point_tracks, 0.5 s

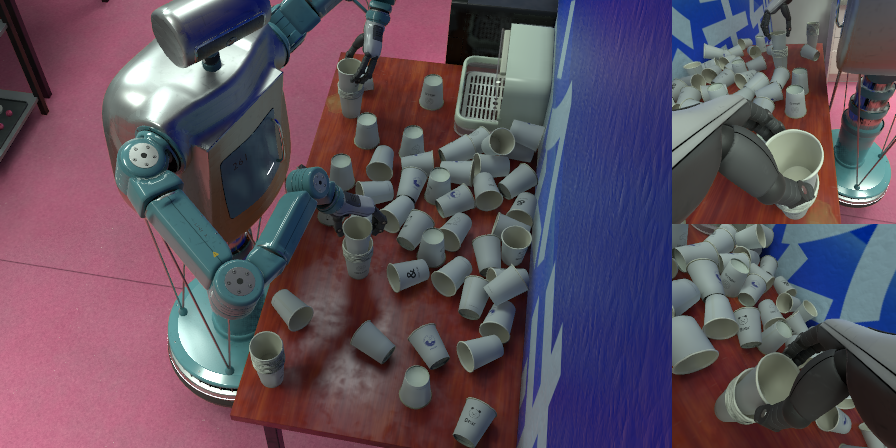R 48 12 1848, 3 62 78, 98 -15 9, 59, tips 16 10 124, 21 83 126, 4 84 125. L 42 -410 2190, -54 62 57, -29 -77 57, 57, tips 15 -9 125, 21 -81 126, 4 -80 126. Base. Camera 1614, -3 -62 -78
0: (356.1, 193.8, 1.754)
1: (339.3, 231.2, 1.844)
2: (373.7, 225.8, 1.851)
3: (0.016, 0.010, 0.124)
4: (0.021, 0.083, 0.126)
5: (0.004, 0.084, 0.125)
10: (376.3, 35.0, 2.121)
11: (346.4, 59.4, 2.211)
12: (355.2, 78.6, 2.168)
13: (0.015, -0.009, 0.125)
14: (0.021, -0.081, 0.126)
15: (0.004, -0.080, 0.126)
base: (0.000, 0.000, 0.000)

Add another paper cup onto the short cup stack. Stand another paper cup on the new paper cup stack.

0: (356.1, 204.0, 1.781)
1: (340.3, 240.3, 1.871)
2: (372.9, 235.2, 1.878)
3: (0.016, 0.012, 0.124)
4: (0.020, 0.081, 0.126)
10: (375.9, 43.7, 2.143)
11: (346.8, 68.1, 2.233)
12: (355.1, 86.3, 2.192)
13: (0.016, -0.011, 0.125)
14: (0.021, -0.079, 0.126)
